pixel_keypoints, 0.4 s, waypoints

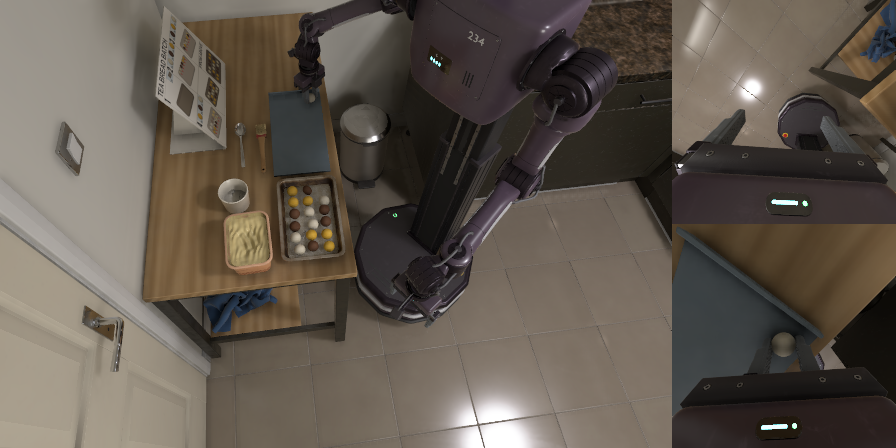R -92 -466 1624, 0 49 87, 67 -65 37, 33. L 194 213 1146, 0 49 87, -68 -64 36, 110. Base. Camera 2014, 1 -49 -87

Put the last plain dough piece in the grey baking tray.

R472271501470314502478304499 L581596500 B500500500
